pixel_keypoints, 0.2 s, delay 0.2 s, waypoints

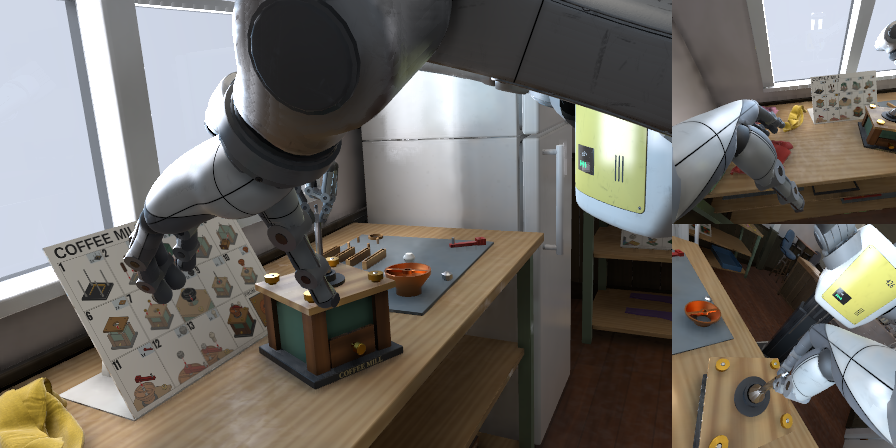R -32 -15 1024, 10 97 23, 100 -9 -2, 0, tips 17 40 134, 18 59 135, 7 49 68, -11 47 60. L -64 37 445, 15 71 68, 95 9 -31, 104, tips 9 10 133, 25 -112 135, 6 -113 135, -11 -113 131. Base. Camera 473, -8 -97 -23

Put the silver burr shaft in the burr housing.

R473381501t503513495i503487495m500500500r500500500 L365380502491587501343559500 B500500500
